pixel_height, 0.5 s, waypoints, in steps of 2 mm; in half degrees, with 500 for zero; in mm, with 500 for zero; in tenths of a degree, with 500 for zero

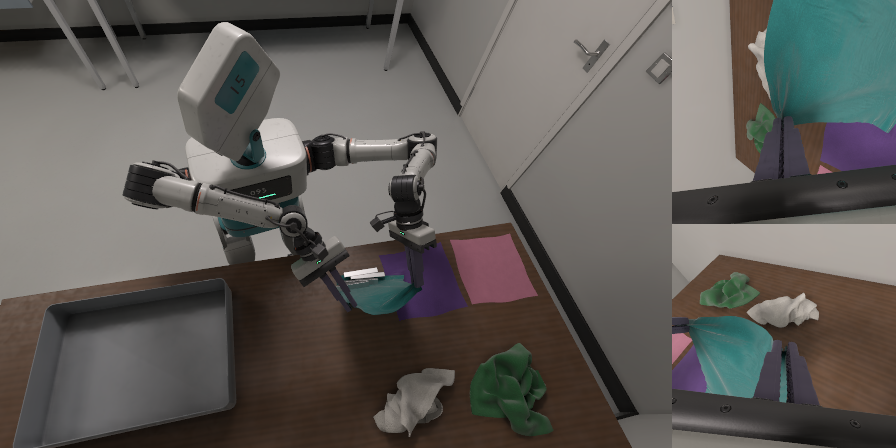R 84 808 252, 54 67 -51, -81 26 -52, 8. L 265 808 315, 26 78 -57, -39 62 68, 2. Base. Camera 1888, 5 86 51, 100 -6 0

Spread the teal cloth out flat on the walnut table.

R347298561488502500500 L418275562487503498501 B500500500
